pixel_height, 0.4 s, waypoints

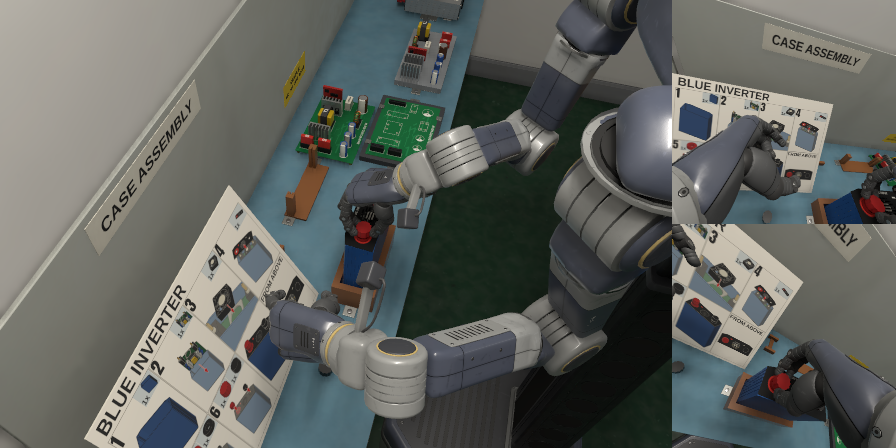R 63 749 577, -1 100 0, -91 -1 42, 16, tips 13 32 123, 25 62 125, 5 65 125, -10 43 56, -22 42 51. L -34 699 415, 2 65 76, 100 0 -2, 32, tips 15 -14 124, 15 -79 126, 6 -44 74, -10 -40 66, -22 -39 60. Base. Camera 950, 2 79 62, 100 -2 0

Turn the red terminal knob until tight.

R364227201501508499484t509527490i497485495m500483492r500500500l501499500 L302295251500501500499t500500500i500500500m500501499r500500500l500500500 B499500500
